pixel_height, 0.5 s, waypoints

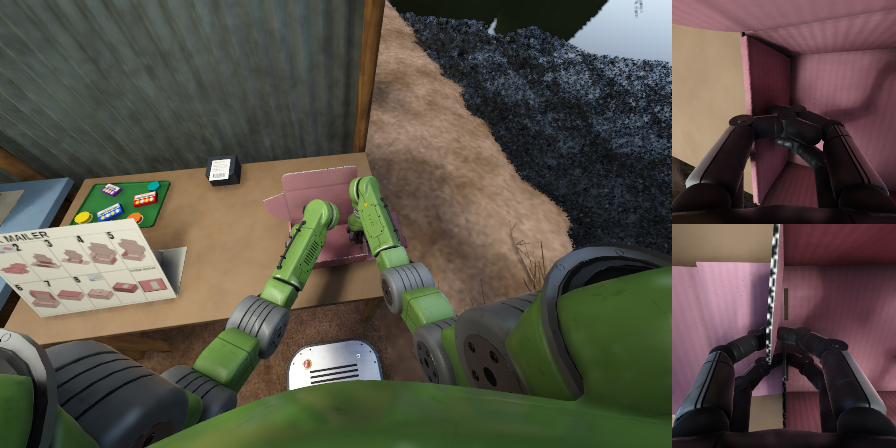R 91 798 425, 2 99 -11, -98 0 -18, 0, tips 18 -15 147, 18 -1 140, -18 7 145, -18 -7 145. L -138 771 387, -39 91 11, 91 38 14, 0, tips 19 -9 132, 18 19 98, -18 -26 151, -18 -4 136. Base. Camera 817, 0 85 52, 100 0 0

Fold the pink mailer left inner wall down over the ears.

R359238017500500500500t500505498i500490494m500488495r500512495 L297243045500500500500t500523509i500503499m500501500r500522511 B500500500
